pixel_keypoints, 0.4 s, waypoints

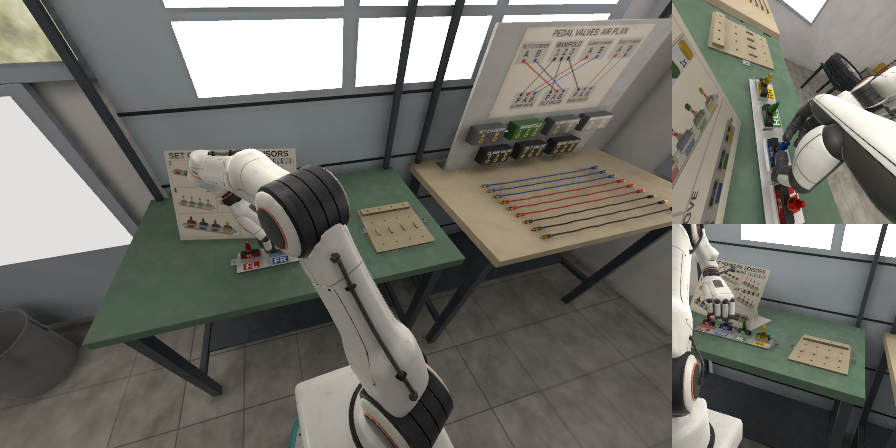R -188 66 761, 0 71 70, 94 25 -25, 8, tips 24 45 155, 25 88 157, 9 62 105, -15 57 94, -31 56 85. Base. Camera 1492, 0 -72 -70

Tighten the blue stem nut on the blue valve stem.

R431470453434512460445518455t500488501i498511501m500500500r500500500l500500499 B500500500
